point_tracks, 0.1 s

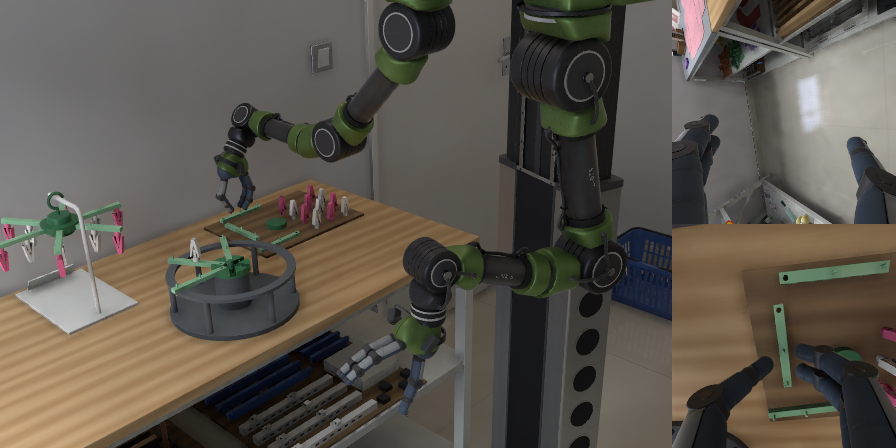R -271 -51 2266, 5 91 41, 73 -31 61, 21, tips 0 -20 145, 12 19 146, -12 19 147. L 70 280 1399, -60 80 1, 67 49 56, 126, tips 0 75 145, 12 -74 147, -12 -74 147. Base. Camera 955, -5 -91 -41
0: (231.0, 162.9, 2.217)
1: (229.4, 206.7, 2.253)
2: (241.6, 202.1, 2.278)
3: (0.000, -0.020, 0.145)
4: (0.012, 0.019, 0.146)
5: (-0.012, 0.019, 0.147)
10: (419.4, 332.2, 1.397)
11: (403.7, 405.2, 1.440)
12: (347.9, 372.5, 1.358)
13: (0.000, 0.075, 0.145)
14: (0.012, -0.074, 0.147)
15: (-0.012, -0.074, 0.147)
base: (0.000, 0.000, 0.000)

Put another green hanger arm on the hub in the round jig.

0: (231.2, 167.0, 2.221)
1: (229.7, 210.6, 2.257)
2: (241.9, 205.9, 2.283)
3: (0.000, -0.019, 0.145)
10: (419.4, 332.2, 1.397)
11: (403.7, 405.1, 1.440)
12: (347.9, 372.4, 1.358)
